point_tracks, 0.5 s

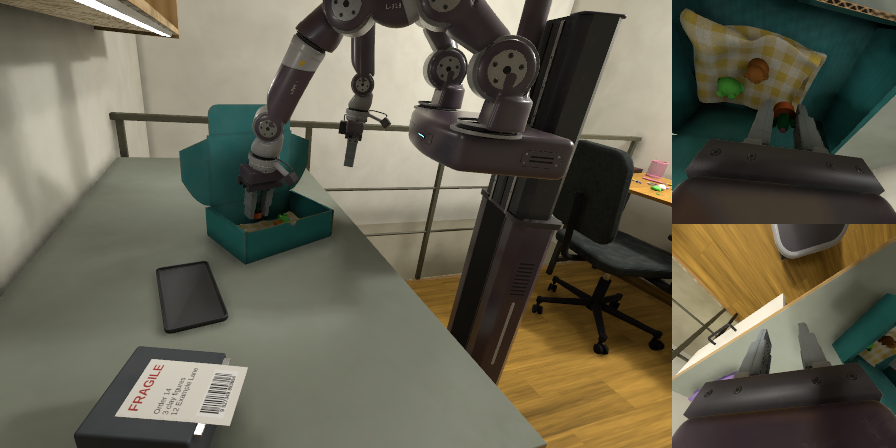R 41 -195 1107, -16 90 40, -7 39 -92, 40. L -196 -32 886, -23 82 52, -71 22 -67, 31. Base. Camera 413, 9 -91 -40
0: (355.1, 120.2, 1.059)
1: (348.5, 157.5, 1.134)
2: (347.8, 162.0, 1.080)
10: (261.9, 166.0, 0.823)
11: (246.7, 212.0, 0.869)
12: (264.4, 208.0, 0.902)
base: (0.000, 0.000, 0.000)

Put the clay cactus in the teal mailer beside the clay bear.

0: (355.1, 120.2, 1.059)
1: (348.5, 157.6, 1.134)
2: (347.8, 162.1, 1.079)
10: (262.1, 182.5, 0.839)
11: (244.6, 227.1, 0.881)
12: (266.4, 221.6, 0.923)
base: (0.000, 0.000, -0.001)
